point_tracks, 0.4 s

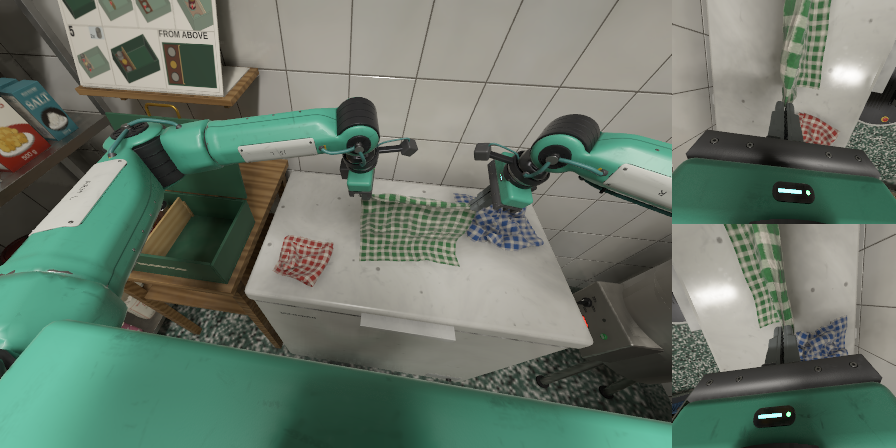R 331 -46 586, -15 39 91, 14 -90 41, 2. L 73 -74 605, 18 43 89, -16 90 -40, 2. Base. Head 9 52. Camera 653, 0 -62 -79
0: (517.3, 174.6, 0.477)
1: (476.3, 207.7, 0.582)
2: (475.4, 199.6, 0.591)
10: (360.7, 160.3, 0.499)
11: (364.5, 196.4, 0.601)
12: (365.5, 188.7, 0.609)
base: (0.000, 0.000, 0.000)
head: (0.150, 0.901)

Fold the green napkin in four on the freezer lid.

0: (503.0, 173.9, 0.528)
1: (468.2, 205.8, 0.631)
2: (467.4, 197.9, 0.641)
10: (361.1, 160.7, 0.548)
11: (364.2, 195.2, 0.648)
12: (365.2, 187.7, 0.659)
